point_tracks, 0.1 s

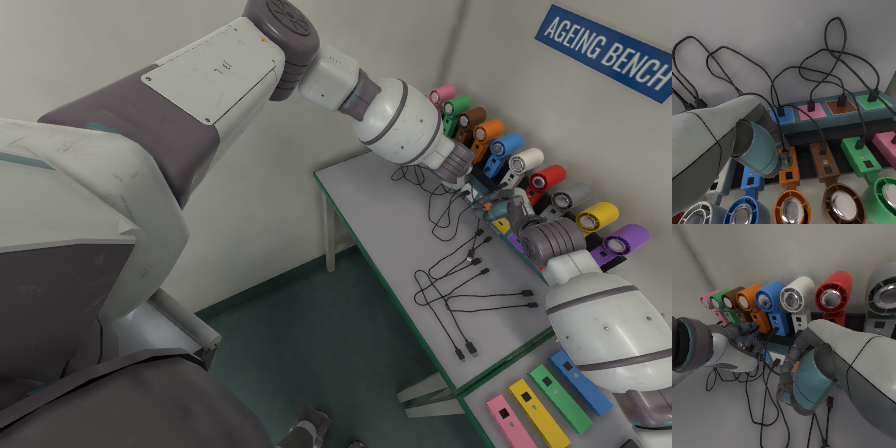R 395 -53 807, -48 -3 88, 74 -55 38, 0, tips 24 47 133, 28 62 135, 9 56 79. L 399 -199 882, 65 -56 51, -6 -71 -71, 0, tips 22 -45 153, 26 -66 155, 9 -56 79. Base. Camera 743, 0 -57 -82
0: (522.0, 202.8, 0.702)
1: (475.1, 206.0, 0.804)
2: (479.0, 202.2, 0.811)
3: (0.024, 0.047, 0.133)
4: (0.028, 0.062, 0.135)
5: (0.009, 0.056, 0.079)
10: (448.6, 176.2, 0.821)
11: (467.5, 154.4, 0.875)
12: (465.7, 160.1, 0.889)
13: (0.022, -0.045, 0.153)
14: (0.026, -0.066, 0.155)
15: (0.009, -0.056, 0.079)
base: (0.000, 0.000, 0.000)

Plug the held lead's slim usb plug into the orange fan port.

0: (522.1, 202.8, 0.702)
1: (475.1, 206.0, 0.804)
2: (479.1, 202.2, 0.812)
3: (0.026, 0.056, 0.129)
4: (0.030, 0.053, 0.129)
5: (0.009, 0.055, 0.079)
10: (449.9, 175.0, 0.822)
11: (468.6, 153.5, 0.876)
12: (467.0, 159.3, 0.890)
13: (0.025, -0.069, 0.143)
14: (0.030, -0.042, 0.144)
